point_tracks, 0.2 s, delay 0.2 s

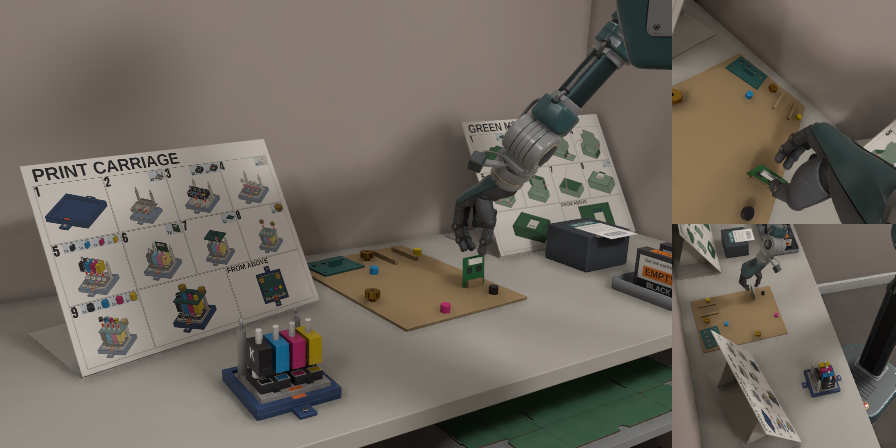R 250 39 1257, 1 97 22, -54 -18 82, 20, tips 15 29 125, 23 65 126, 6 64 126, -10 40 66, -21 39 60. Base. Camera 445, 1 -97 -26
0: (476.2, 178.7, 1.230)
1: (481.7, 246.9, 1.240)
2: (465.9, 242.3, 1.274)
3: (0.015, 0.029, 0.125)
4: (0.023, 0.065, 0.126)
5: (0.006, 0.064, 0.126)
6: (-0.010, 0.040, 0.066)
7: (-0.021, 0.039, 0.060)
base: (0.000, 0.000, 0.000)

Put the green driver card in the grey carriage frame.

0: (476.4, 182.2, 1.230)
1: (481.8, 250.4, 1.241)
2: (466.2, 245.6, 1.274)
3: (0.015, 0.030, 0.124)
4: (0.023, 0.064, 0.125)
6: (-0.010, 0.041, 0.066)
